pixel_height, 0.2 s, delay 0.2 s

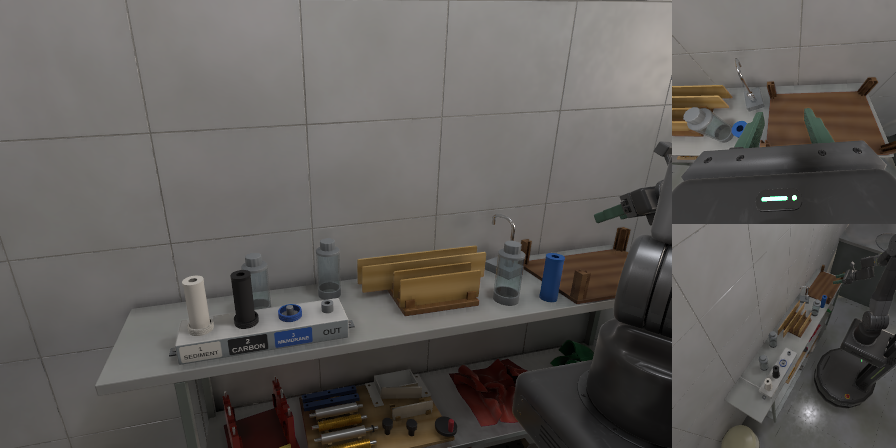R 592 298 824, -23 58 78, 96 0 28, 57. Base. Camera 500, -1 34 94, 100 3 0

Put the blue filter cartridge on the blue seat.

R592226180494468497500
